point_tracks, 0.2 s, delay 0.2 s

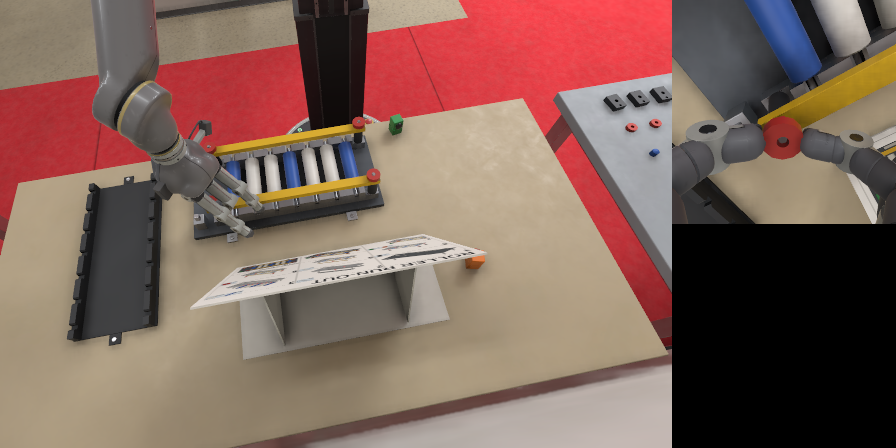R -262 -42 753, 9 45 89, 92 30 -24, 23, tips 0 -25 157, 30 94 176, 0 21 159, -30 102 174. Base. Camera 1594, -3 -44 -90
0: (184.4, 170.0, 0.646)
1: (202.3, 200.4, 0.758)
2: (219.2, 206.2, 0.748)
3: (0.000, -0.025, 0.157)
4: (0.030, 0.094, 0.176)
5: (0.000, 0.021, 0.159)
6: (-0.030, 0.102, 0.174)
base: (0.000, 0.000, 0.000)

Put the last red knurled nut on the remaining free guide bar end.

0: (185.6, 169.7, 0.649)
1: (207.6, 199.9, 0.760)
2: (213.0, 208.7, 0.748)
3: (0.000, -0.020, 0.155)
5: (0.000, 0.013, 0.155)
6: (-0.030, 0.108, 0.170)
